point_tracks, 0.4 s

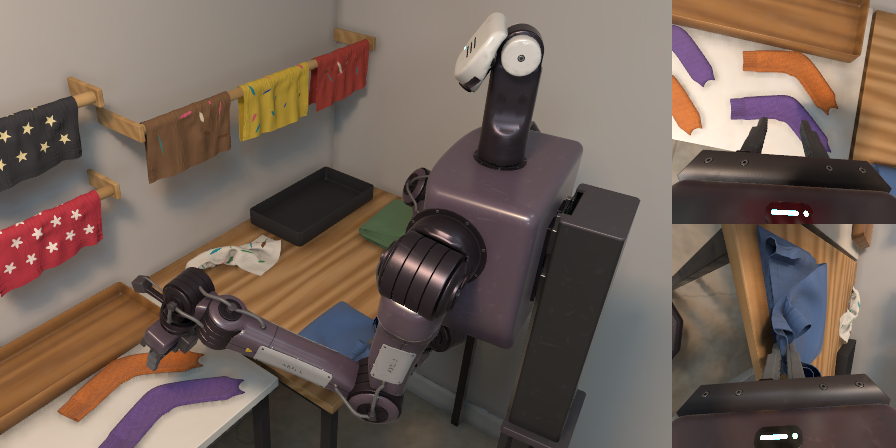R 88 270 1408, -62 26 74, -48 -87 -10, 7. L -324 245 1189, -39 63 67, 52 -45 73, 46. Base. Camera 1822, 3 -84 -54
0: (412.8, 337.3, 1.320)
1: (377.2, 349.4, 1.410)
2: (371.4, 339.1, 1.407)
10: (176.6, 319.5, 1.109)
11: (175.0, 343.0, 1.213)
12: (149.9, 364.3, 1.165)
base: (0.000, 0.000, 0.000)

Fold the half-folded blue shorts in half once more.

0: (415.0, 342.6, 1.323)
1: (376.6, 350.0, 1.412)
2: (372.0, 340.5, 1.408)
10: (176.5, 319.5, 1.109)
11: (174.9, 343.0, 1.213)
12: (149.9, 364.2, 1.165)
